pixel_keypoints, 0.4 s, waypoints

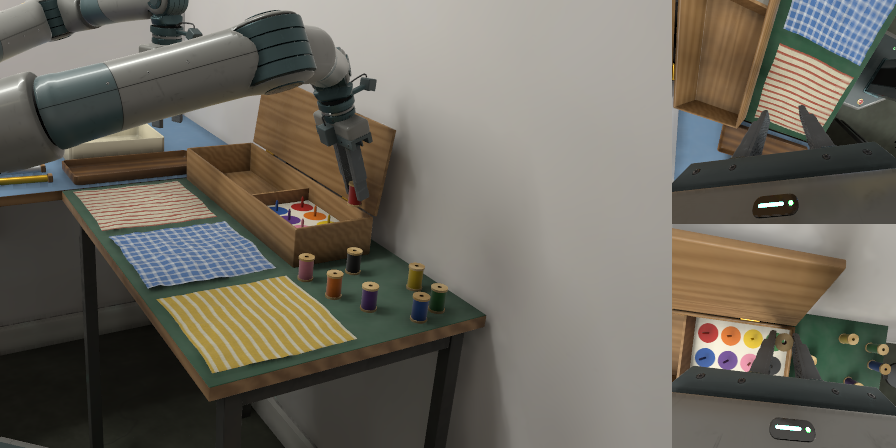R 42 -67 1493, 21 83 52, 52 35 -78, 29. L -373 -232 1655, -8 93 37, -47 29 -83, 54. Base. Camera 1382, 8 -93 -37

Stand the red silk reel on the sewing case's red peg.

R460339584469409579478418584 L332262500 B500500500
